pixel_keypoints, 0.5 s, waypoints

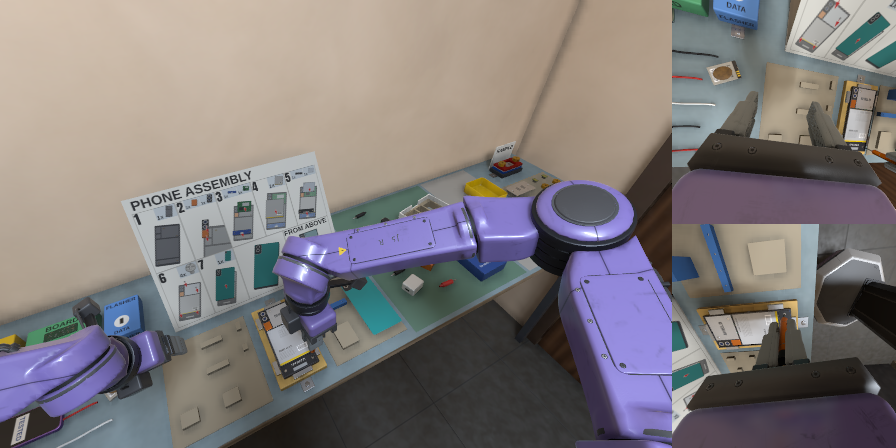R -45 213 600, 0 74 67, 55 56 -62, 11. L -309 231 555, -8 33 94, 89 -40 22, 70. Base. Camera 1450, 0 -75 -66

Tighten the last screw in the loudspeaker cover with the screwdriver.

R472614501477663496475678504 L284703501347679501295716501 B500500500
